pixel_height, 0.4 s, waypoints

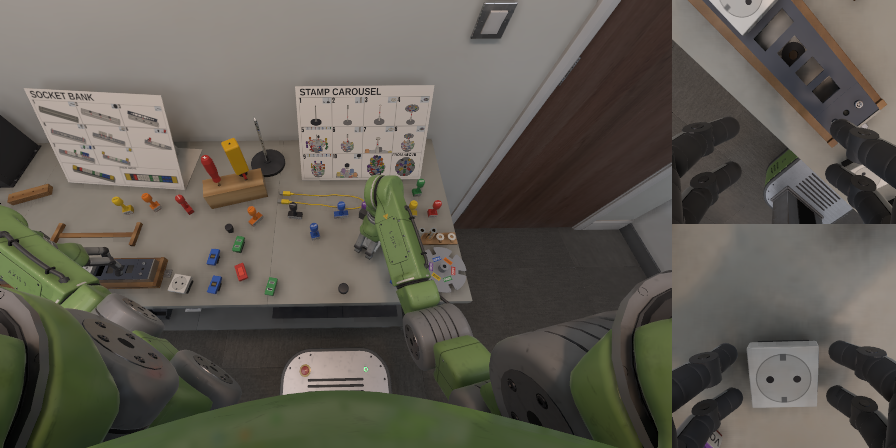R 110 769 372, 0 100 0, -57 0 -82, 64, tips 18 -40 147, 18 40 146, -18 40 146, -18 -40 146. L -588 673 223, 0 100 0, 70 0 72, 63, tips 19 40 146, 18 -39 147, -18 -40 146, -18 40 147. Base. Camera 798, 0 87 49, 100 0 0

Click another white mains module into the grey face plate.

R371241030500500500487t500505500i500493500m500493500r500507500 L097278125500500500501t500500500i500500500m500500500r500500501 B500500500
